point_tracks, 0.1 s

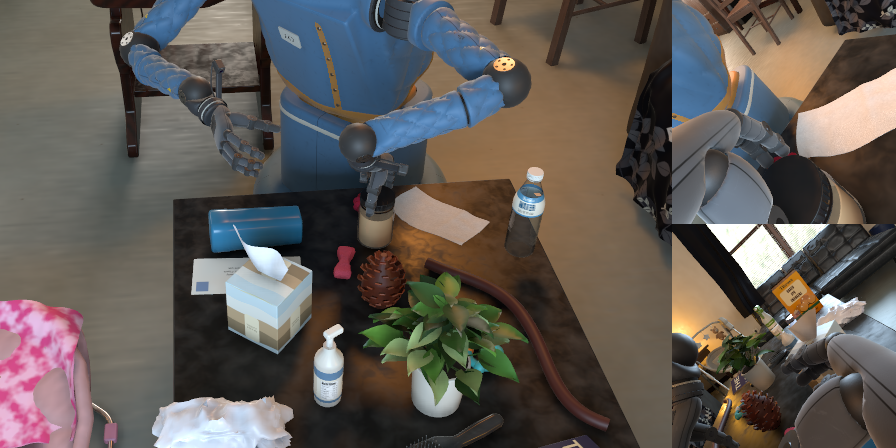R -143 -164 1799, 94 34 -3, -25 61 -75, 96, tips 17 -12 122, 29 105 124, 6 106 125, -18 106 121. L 85 -59 1815, -3 77 64, -33 60 -73, 85, tips 17 4 123, 28 -97 125, 6 -98 124, -13 -40 67. Camera 1692, 3 -77 -64
0: (210.2, 122.7, 1.803)
1: (273.7, 127.4, 1.842)
2: (256.0, 158.5, 1.756)
3: (0.017, -0.012, 0.122)
4: (0.029, 0.105, 0.124)
5: (0.006, 0.106, 0.125)
6: (-0.018, 0.106, 0.121)
10: (380.1, 146.2, 1.738)
11: (368.9, 209.1, 1.777)
12: (383.8, 180.0, 1.853)
13: (0.017, 0.004, 0.123)
14: (0.028, -0.097, 0.125)
15: (0.006, -0.098, 0.124)
16: (-0.013, -0.040, 0.067)

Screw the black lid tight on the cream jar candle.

0: (210.1, 122.8, 1.803)
1: (273.6, 127.5, 1.842)
2: (256.0, 158.6, 1.756)
4: (0.029, 0.105, 0.123)
10: (380.8, 146.4, 1.739)
11: (378.5, 209.7, 1.777)
12: (375.2, 179.9, 1.854)
13: (0.017, 0.000, 0.123)
14: (0.028, -0.095, 0.125)
15: (0.006, -0.095, 0.124)
